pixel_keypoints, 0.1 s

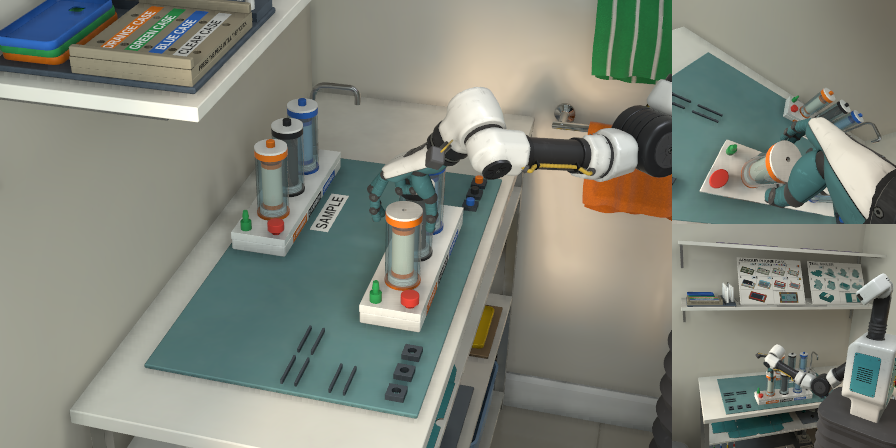R 108 -9 1779, 1 86 51, -88 -24 42, 74, tips 13 2 124, 24 91 126, 7 91 126, -10 41 60, -22 40 53. Base. Camera 1889, -1 -86 -51

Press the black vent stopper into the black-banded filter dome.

R568378496595486500538472493t501500500i499500500m499500500r500500502l501500505 B500500500
